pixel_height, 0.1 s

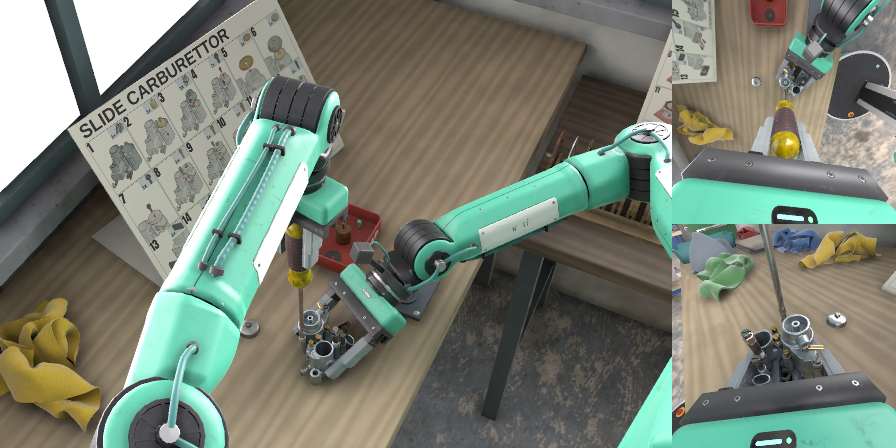R -33 1033 648, -73 47 -49, -56 0 83, 75. L -54 798 643, -5 100 -6, 81 1 -58, 31. Base. Camera 1053, -1 76 65, 100 1 0

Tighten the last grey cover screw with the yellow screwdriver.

R317348020500500500490 L296249254500554499469 B500500500
